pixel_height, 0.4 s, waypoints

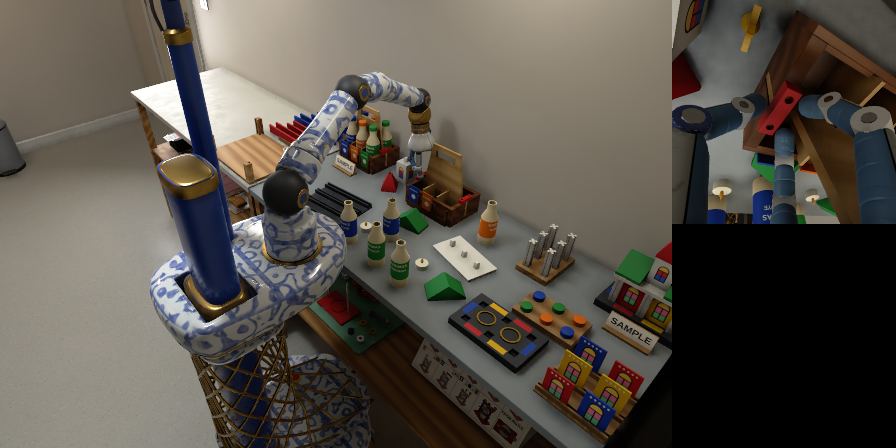R 262 857 1402, 10 98 -15, 60 -18 -78, 29, tips 0 -25 147, 19 11 146, -17 11 146. Base. Camera 947, -2 60 80, 100 4 0

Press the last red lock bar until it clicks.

R422172094500500500497t500505500i498498501m500499501
